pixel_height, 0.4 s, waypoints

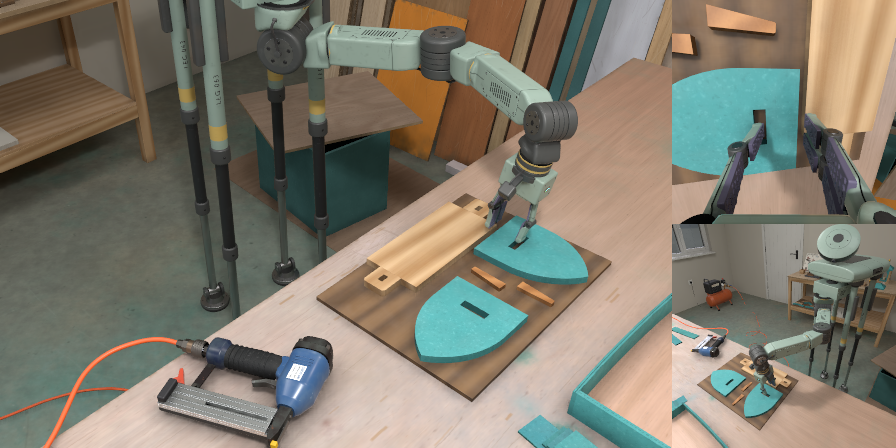R 333 831 1123, -13 98 12, -71 -18 68, 51. Base. Camera 884, 0 59 80, 100 0 0

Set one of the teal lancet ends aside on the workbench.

R507229041500500500499 B500500500
